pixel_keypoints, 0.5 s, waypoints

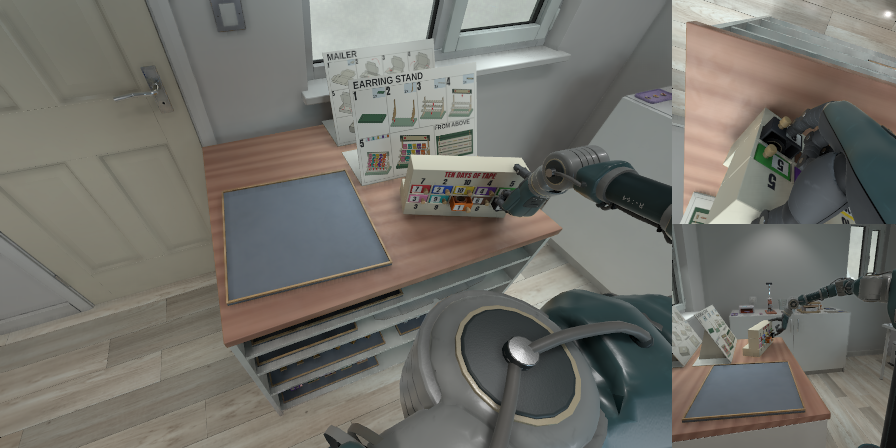R 438 -86 739, 4 -43 90, -2 90 43, 63, tips 15 -7 124, 15 99 124, 7 43 74, -10 40 66, -21 39 60. Base. Head -50 48. Camera 1425, 0 -67 -74

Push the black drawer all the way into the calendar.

R700477508676430511669469502t499524502i501484502m500500500r500500500l500500500 B500500501
